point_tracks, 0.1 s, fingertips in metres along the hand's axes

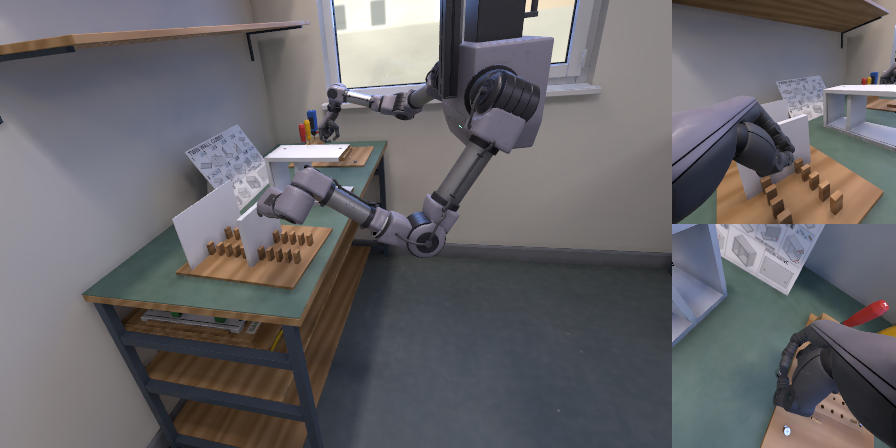R -17 -384 1723, 36 90 24, -86 23 45, 3, tips 16 33 108, 22 57 109, 5 45 64, -12 42 58, -28 39 52. L -148 -40 1048, 11 34 93, 80 53 -29, 0, tips 14 -38 123, 20 -48 125, 5 -50 124, -11 -51 122, -37 -88 109. Base. Camera 1417, -11 -88 -47
0: (321.9, 116.0, 1.694)
1: (333.6, 140.1, 1.718)
2: (329.3, 141.7, 1.728)
3 thumb: (0.016, 0.033, 0.108)
4 index: (0.022, 0.057, 0.109)
5 middle: (0.005, 0.045, 0.064)
6 ring: (-0.012, 0.042, 0.058)
7 little: (-0.028, 0.039, 0.052)
10: (271.5, 190.9, 0.936)
11: (285.5, 210.7, 1.045)
12: (280.2, 207.0, 1.051)
13 thumb: (0.014, -0.038, 0.123)
14 index: (0.020, -0.048, 0.125)
15 middle: (0.005, -0.050, 0.124)
16 ring: (-0.011, -0.051, 0.122)
17 little: (-0.037, -0.088, 0.109)
base: (0.000, 0.000, 0.000)

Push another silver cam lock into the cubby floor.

0: (319.6, 113.5, 1.675)
1: (330.8, 138.2, 1.704)
2: (326.9, 139.6, 1.710)
3 thumb: (0.017, 0.037, 0.106)
4 index: (0.022, 0.053, 0.108)
5 middle: (0.005, 0.044, 0.064)
6 ring: (-0.011, 0.041, 0.058)
7 little: (-0.027, 0.039, 0.052)
10: (271.5, 190.8, 0.936)
11: (285.6, 210.5, 1.045)
12: (280.2, 206.9, 1.051)
13 thumb: (0.015, -0.042, 0.122)
14 index: (0.020, -0.051, 0.125)
15 middle: (0.005, -0.049, 0.125)
16 ring: (-0.012, -0.051, 0.122)
